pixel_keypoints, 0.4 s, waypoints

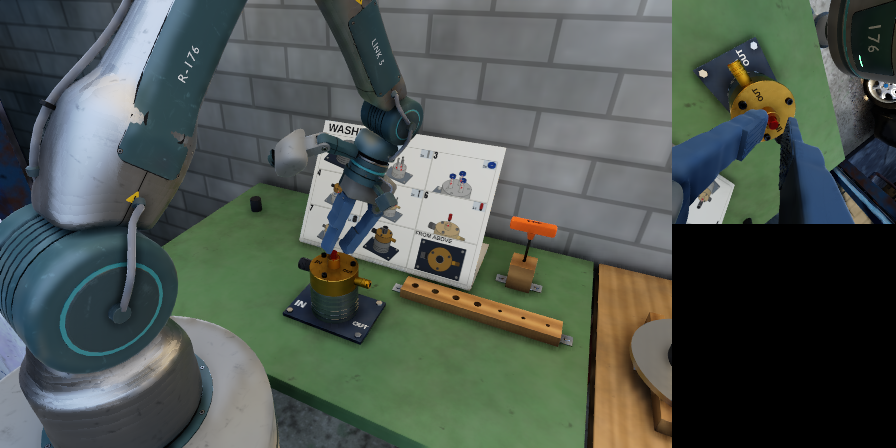R -9 37 788, -39 84 36, -87 -21 -45, 20. Base. Camera 601, -2 -85 -52

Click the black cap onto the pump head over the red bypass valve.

R489435469504521491479529499 B500500500
